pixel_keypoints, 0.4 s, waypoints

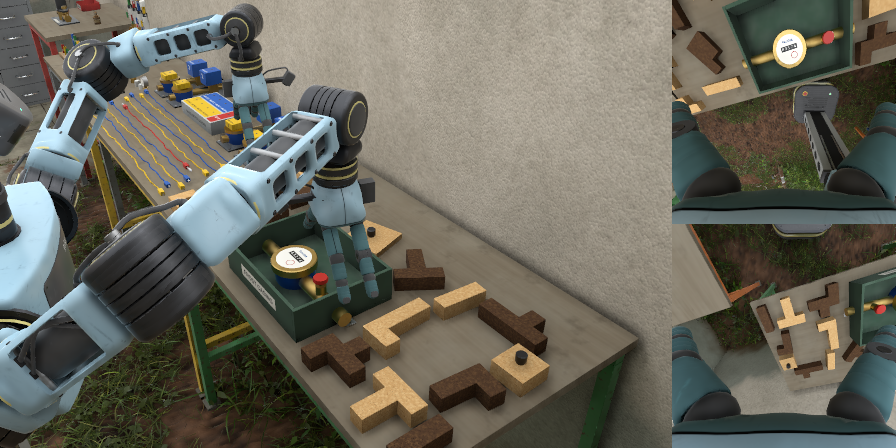R 3 54 860, 3 85 53, -28 -50 82, 112, tips 19 -93 114, 19 94 113, -19 94 113, -19 -94 113. L -164 -174 1222, 3 85 53, 28 50 -82, 112, tips 19 93 114, 19 -94 113, -19 -94 113, -19 94 113. Base. Camera 1660, -3 -85 -53

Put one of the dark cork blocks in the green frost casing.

R498445496514598497488520497t500500500i500500500m500500500r500500500 L411283497424389497413352498t500501499i500499500m500499500r500501500 B514511509
